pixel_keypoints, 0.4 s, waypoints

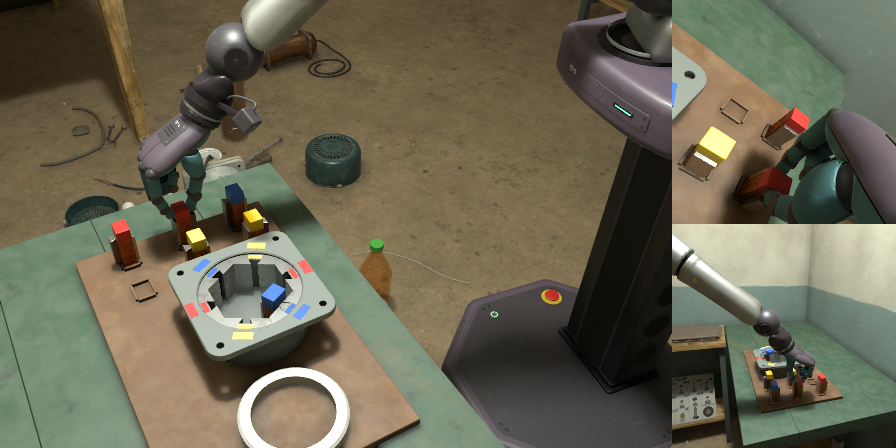R -225 -24 1022, 0 75 66, -88 32 -36, 6, tips 15 30 124, 16 59 126, 7 44 70, -10 40 61, -21 40 56. Camera 736, 0 -75 -66

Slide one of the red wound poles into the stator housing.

R324322462345431464330437466t502518494i503482493m500500496r500501496l500501498
